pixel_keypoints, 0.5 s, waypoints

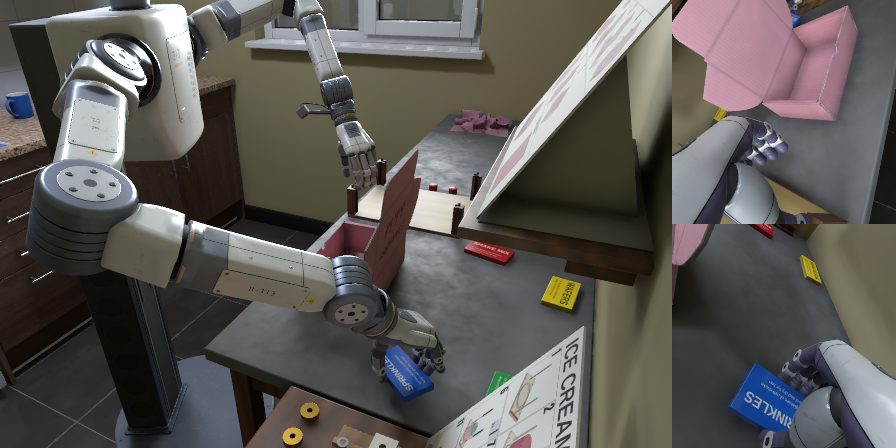R 105 228 768, 2 88 47, 88 -24 41, 51, tips 15 12 125, 21 78 126, 4 78 126, -12 78 121, -28 90 109. L 45 -115 1217, 9 87 49, -38 -43 82, 70, tips 15 -4 124, 21 -89 125, 4 -89 125, -13 -90 122, -27 -88 109. Base. Camera 602, -2 -88 -47

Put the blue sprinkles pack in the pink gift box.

R482549541470650541499631537t500514499i500493499m500496499r500498500l500500500 L513363500t500500500i500500500m500500500r500500500l499496499 B500500500
